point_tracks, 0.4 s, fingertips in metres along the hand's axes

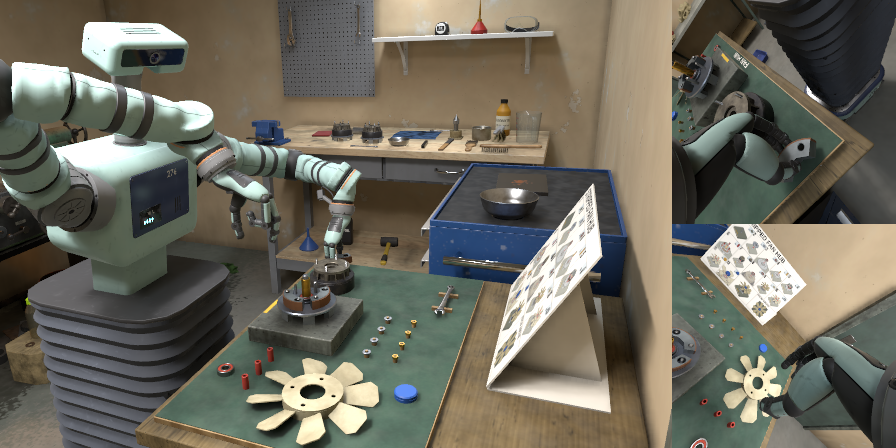R -132 18 918, 4 95 32, 93 8 -37, 31, tips 12 9 104, 13 69 105, 5 37 62. L 4 86 1431, 18 78 60, 37 -62 69, 16, tips 13 -26 104, 19 -55 105, 5 -54 105. Base. Camera 583, -4 -95 -32
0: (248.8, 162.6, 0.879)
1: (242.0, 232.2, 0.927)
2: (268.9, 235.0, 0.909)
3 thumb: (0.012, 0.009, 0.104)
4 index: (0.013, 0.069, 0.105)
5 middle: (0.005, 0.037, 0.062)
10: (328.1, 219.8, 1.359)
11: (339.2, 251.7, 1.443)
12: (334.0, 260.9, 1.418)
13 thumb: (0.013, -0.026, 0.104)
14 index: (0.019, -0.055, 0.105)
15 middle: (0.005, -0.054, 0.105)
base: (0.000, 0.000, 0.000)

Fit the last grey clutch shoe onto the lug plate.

0: (248.4, 162.7, 0.879)
1: (241.8, 232.3, 0.927)
2: (268.6, 235.1, 0.909)
3 thumb: (0.013, 0.009, 0.104)
4 index: (0.013, 0.068, 0.105)
10: (322.1, 199.5, 1.325)
11: (336.0, 236.1, 1.398)
12: (331.4, 241.2, 1.385)
13 thumb: (0.014, -0.049, 0.095)
14 index: (0.018, -0.042, 0.101)
15 middle: (0.005, -0.041, 0.100)
